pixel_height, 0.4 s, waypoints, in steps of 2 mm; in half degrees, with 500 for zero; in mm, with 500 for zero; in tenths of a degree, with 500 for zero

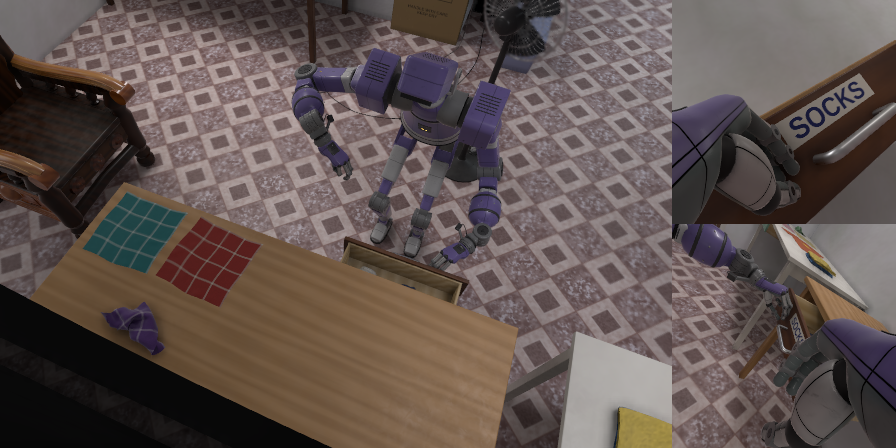R 39 1320 1019, 12 99 -12, 69 -17 -70, 36, tips 15 21 124, 24 72 125, 6 72 125, -10 40 66. L 371 1475 700, -60 67 -44, 54 74 40, 5, tips 15 -36 124, 24 -57 125, 6 -55 124, -10 -40 66. Base. Camera 2184, 1 86 52, 100 -1 0

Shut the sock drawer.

R341172432t500499500i500500500m500500500r500500500 L428278354500500500503t500500500i501500500m501494502r500500500 B500500500
